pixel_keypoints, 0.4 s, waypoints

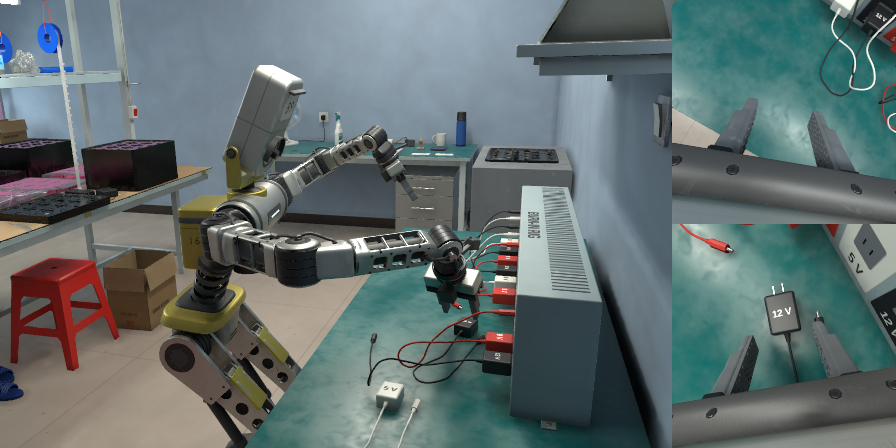R 275 189 1278, 30 71 63, 83 13 -54, 58. L 234 -93 1795, 57 79 24, 3 27 -96, 54. Base. Camera 605, -3 -96 -27

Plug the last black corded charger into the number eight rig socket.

R618599531611644528644656529 L553407500 B500500500
